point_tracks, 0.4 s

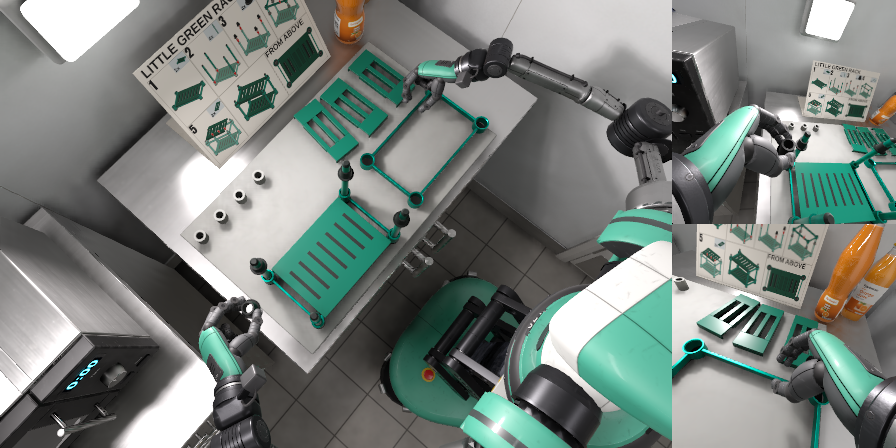R 193 -295 1117, -29 55 78, -75 -64 17, 28, tips 15 26 124, 24 68 125, 6 68 125, -10 41 66, -21 39 59. L -152 148 788, 34 -47 82, 89 44 -11, 18, tips 15 -30 124, 23 -63 125, 6 -64 125, -10 -43 56, -22 -42 51. Base. Camera 1069, 0 -26 -97
0: (437.5, 60.2, 1.023)
1: (422.4, 107.0, 1.113)
2: (406.9, 95.4, 1.121)
3: (0.015, 0.026, 0.124)
4: (0.024, 0.068, 0.125)
5: (0.006, 0.068, 0.125)
6: (-0.010, 0.041, 0.066)
7: (-0.021, 0.039, 0.059)
10: (206.5, 359.3, 0.690)
11: (255.9, 314.8, 0.786)
12: (236.4, 304.4, 0.790)
13: (0.015, -0.030, 0.124)
14: (0.023, -0.063, 0.125)
15: (0.006, -0.064, 0.125)
16: (-0.010, -0.043, 0.056)
17: (-0.022, -0.042, 0.051)
base: (0.000, 0.000, 0.000)

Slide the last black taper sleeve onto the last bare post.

0: (437.6, 60.2, 1.023)
1: (422.4, 107.0, 1.113)
2: (407.0, 95.3, 1.121)
3: (0.015, 0.025, 0.124)
6: (-0.010, 0.041, 0.067)
10: (271.6, 365.8, 0.691)
11: (307.3, 318.6, 0.790)
12: (295.0, 312.7, 0.792)
13: (0.016, -0.040, 0.122)
14: (0.023, -0.057, 0.123)
15: (0.006, -0.059, 0.124)
16: (-0.010, -0.043, 0.055)
17: (-0.021, -0.041, 0.051)
